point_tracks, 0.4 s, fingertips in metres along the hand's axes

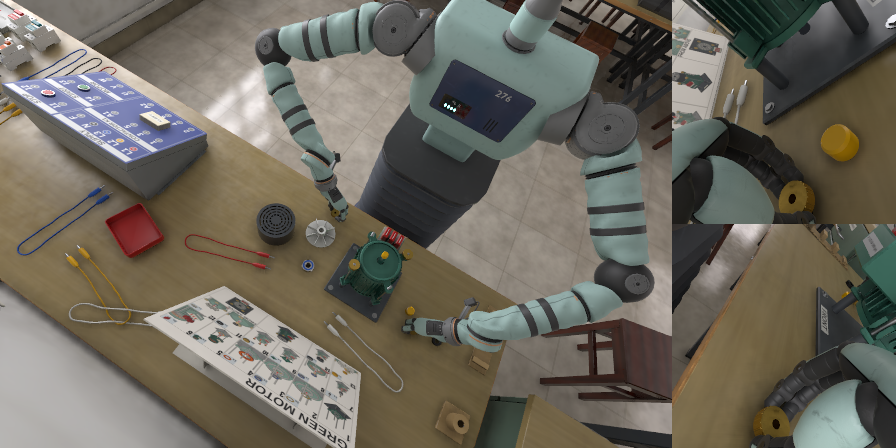R -2 -35 991, -15 43 89, 64 72 -24, 19, tips 13 23 104, 20 55 105, 6 55 105. L 212 286 869, -15 44 89, 98 18 7, 18, tips 12 -24 104, 20 -55 105, 5 -55 106. Base. Camera 1659, 15 -43 -89
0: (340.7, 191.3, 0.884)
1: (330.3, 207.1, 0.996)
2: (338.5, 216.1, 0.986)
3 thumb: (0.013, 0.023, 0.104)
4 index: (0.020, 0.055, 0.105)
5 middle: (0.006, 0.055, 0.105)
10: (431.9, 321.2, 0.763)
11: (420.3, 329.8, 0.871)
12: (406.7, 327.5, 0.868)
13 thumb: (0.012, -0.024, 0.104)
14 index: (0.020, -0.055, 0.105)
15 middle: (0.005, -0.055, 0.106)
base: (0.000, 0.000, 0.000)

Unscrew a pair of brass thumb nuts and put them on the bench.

0: (340.6, 191.5, 0.885)
1: (329.7, 206.7, 0.997)
2: (338.8, 216.8, 0.986)
3 thumb: (0.013, 0.020, 0.105)
4 index: (0.020, 0.057, 0.105)
5 middle: (0.006, 0.057, 0.105)
10: (431.9, 321.2, 0.763)
11: (421.2, 329.9, 0.870)
12: (405.8, 327.4, 0.867)
13 thumb: (0.012, -0.021, 0.104)
14 index: (0.020, -0.057, 0.105)
15 middle: (0.005, -0.057, 0.106)
